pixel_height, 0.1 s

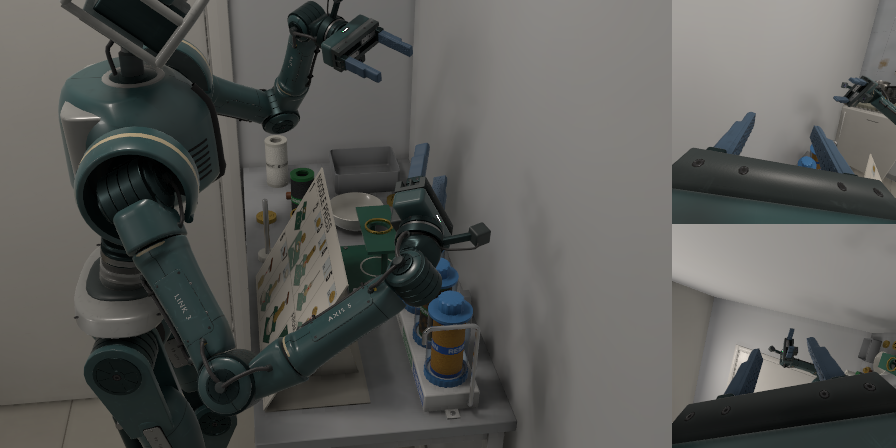R 139 594 1138, 18 -33 93, 43 87 22, 63. L 94 542 1449, 73 15 -66, -67 30 -68, 77. Base. Camera 1070, 0 52 85, 100 1 0

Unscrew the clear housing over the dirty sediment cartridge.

R438146491526487543500 L397069508498496510500
